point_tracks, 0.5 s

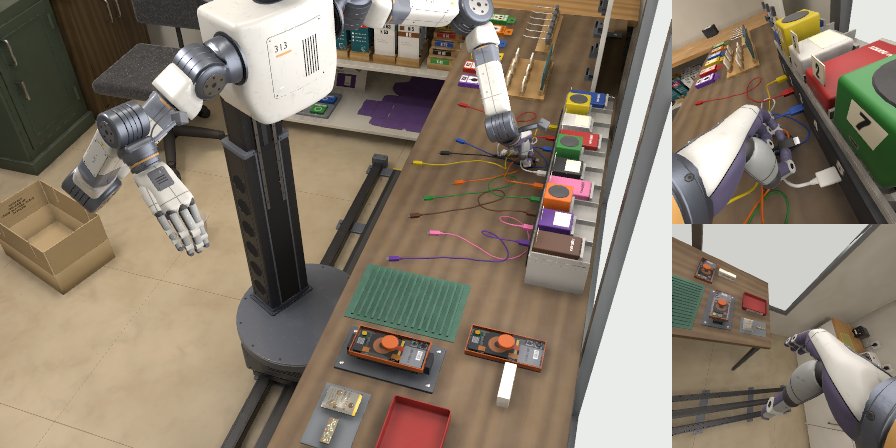R -286 9 1323, 7 75 66, 67 46 -58, 96, tips 15 -12 123, 21 106 124, 4 106 125, -13 107 122, -28 104 102. L 548 -177 1975, 39 74 55, -31 66 -68, 4, tips 18 -33 106, 18 -60 108, 6 -44 64, -10 -42 58, -21 -41 52. Base. Camera 1237, -6 -75 -66
0: (170.1, 177.7, 1.244)
1: (168.0, 213.7, 1.357)
2: (201.2, 242.2, 1.289)
3: (0.015, -0.012, 0.123)
4: (0.021, 0.106, 0.124)
5: (0.004, 0.106, 0.125)
6: (-0.013, 0.107, 0.122)
7: (-0.028, 0.104, 0.102)
10: (518.4, 125.6, 1.909)
11: (528.2, 162.9, 1.967)
12: (529.2, 157.8, 1.983)
13: (0.018, -0.033, 0.106)
14: (0.018, -0.060, 0.108)
15: (0.006, -0.044, 0.064)
16: (-0.010, -0.042, 0.058)
17: (-0.021, -0.041, 0.052)
base: (0.000, 0.000, 0.000)

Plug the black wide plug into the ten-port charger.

0: (170.1, 177.6, 1.243)
1: (167.9, 213.7, 1.357)
2: (201.1, 242.1, 1.289)
10: (527.1, 127.4, 1.899)
11: (537.3, 163.8, 1.959)
12: (537.9, 159.4, 1.973)
13: (0.018, -0.036, 0.105)
14: (0.019, -0.055, 0.105)
15: (0.006, -0.044, 0.063)
16: (-0.011, -0.043, 0.056)
17: (-0.021, -0.042, 0.051)
